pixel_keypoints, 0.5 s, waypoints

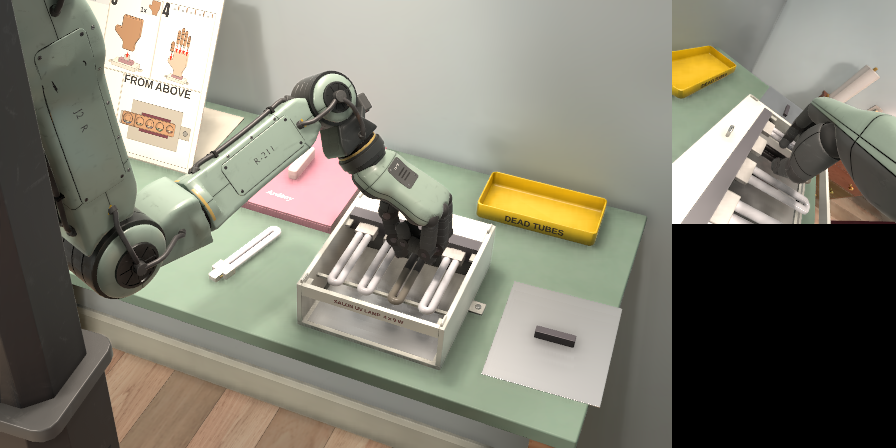R 113 37 1408, 4 78 62, 92 22 -33, 10, tips 19 36 149, 21 77 150, 8 53 90, -13 48 80. Base. Camera 1017, 1 -77 -64

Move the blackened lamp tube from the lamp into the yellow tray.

R578450508567547508587554508t500500500i500500500m500500500r500500500 B500500500
